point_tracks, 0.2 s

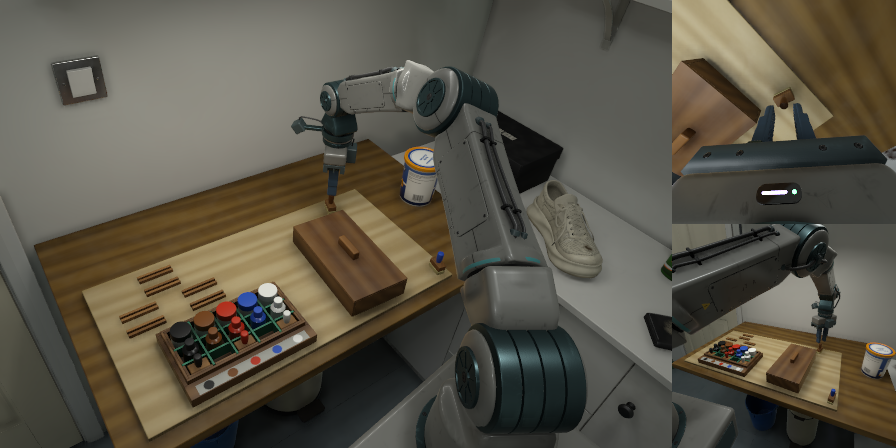R -8 -89 1181, -8 76 65, 7 -65 76, 25. Base. Camera 787, 9 -75 -65
0: (336.1, 140.4, 1.103)
1: (330.9, 190.6, 1.164)
2: (332.4, 179.1, 1.198)
base: (0.000, 0.000, 0.000)

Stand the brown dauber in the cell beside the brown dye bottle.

0: (335.5, 145.6, 1.111)
1: (330.5, 195.1, 1.172)
2: (331.9, 183.6, 1.207)
